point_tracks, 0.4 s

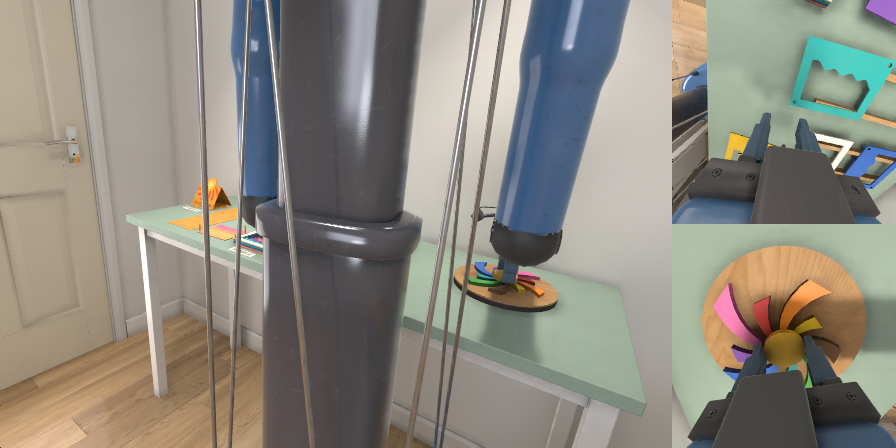R 420 121 889, -6 96 28, -25 26 -93, 54. L -22 35 987, -6 96 28, 47 -22 86, 37. Base. Camera 379, 6 -96 -28
0: (514.6, 225.4, 0.855)
1: (502.3, 266.3, 0.923)
2: (508.0, 277.9, 0.854)
10: (329.4, 192.6, 0.953)
11: (331.8, 233.0, 1.011)
12: (321.6, 238.3, 0.962)
base: (0.000, 0.000, 0.000)

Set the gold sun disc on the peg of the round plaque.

0: (514.5, 227.1, 0.857)
1: (502.4, 268.7, 0.920)
2: (507.3, 278.6, 0.860)
10: (329.9, 192.7, 0.954)
11: (332.2, 233.1, 1.013)
12: (322.1, 238.3, 0.963)
